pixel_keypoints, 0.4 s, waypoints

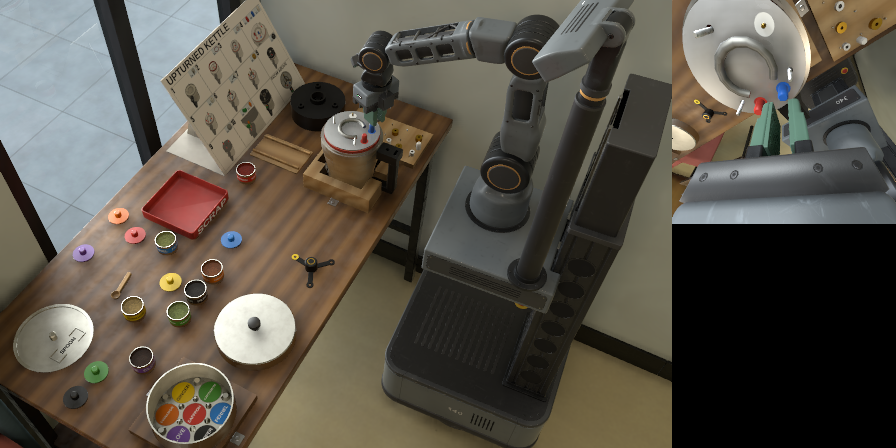R 92 -257 1730, 0 63 78, 80 -46 37, 14. Base. Camera 1420, 0 -62 -78

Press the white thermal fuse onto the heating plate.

R540277498531341497544331499 B500500500
